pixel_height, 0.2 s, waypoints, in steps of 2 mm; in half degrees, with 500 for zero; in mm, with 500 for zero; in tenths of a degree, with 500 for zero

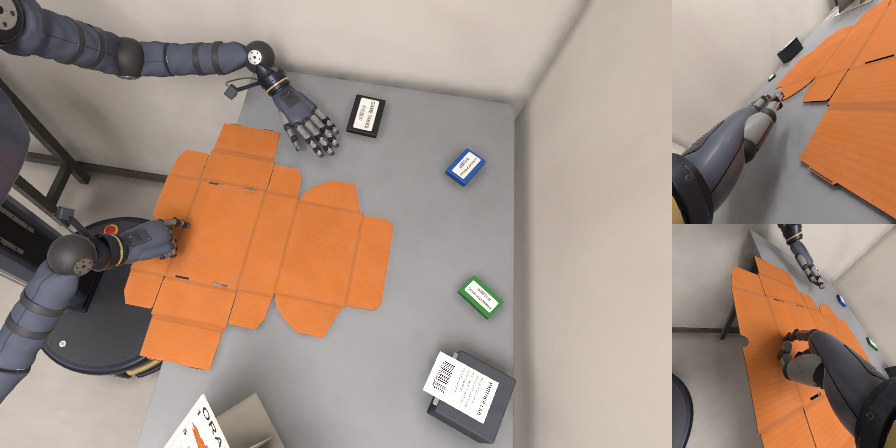R -344 928 363, 7 100 6, 77 -9 63, 0, tips 33 78 94, 29 111 121, 5 40 64, -10 37 59, -22 37 54. L -57 947 645, 25 93 -29, -61 38 70, 29, tips 55 -104 74, 27 -143 97, 4 -153 102, -18 -145 97, -40 -123 85. Base. Camera 1732, 2 91 41, 100 -2 0

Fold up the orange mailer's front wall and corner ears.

R165248398500500500500t500500501i500499500m500500500r500499501l500500500 L306150384500507500499t500500500i500500500m500500500r500500500l500500500 B500500500
